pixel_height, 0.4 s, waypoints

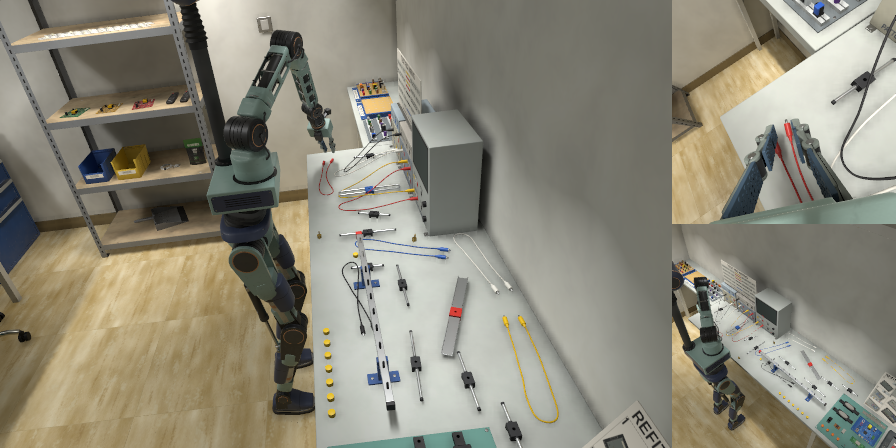R -129 917 2038, 14 86 49, 96 0 -29, 27. Base. Camera 994, -6 55 84, 99 10 0

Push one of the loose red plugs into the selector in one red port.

R329152052500501500500 B500500500
